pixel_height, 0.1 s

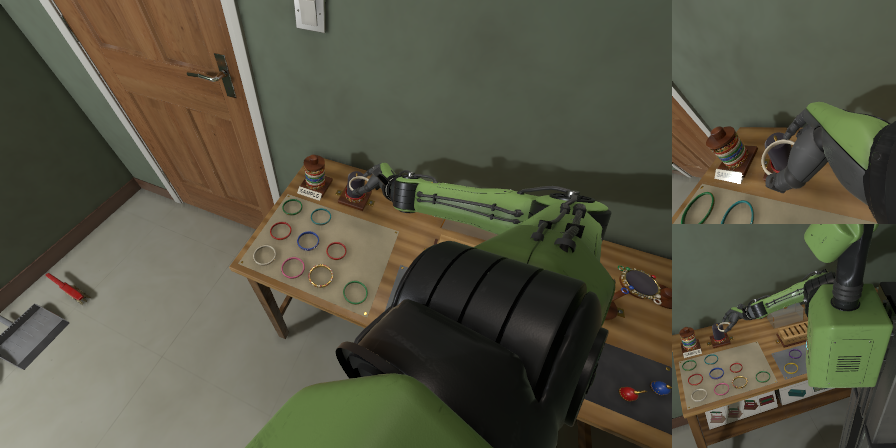R 75 609 597, -64 71 31, 44 0 90, 41, tips 16 8 125, 15 84 125, 7 44 69, -10 41 60. Base. Head -46 54. Camera 735, 0 80 59, 100 0 0

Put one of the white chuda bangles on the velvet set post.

R360179127500518500485t500504500i500497500m500500500r500500500 B500500500 E500500
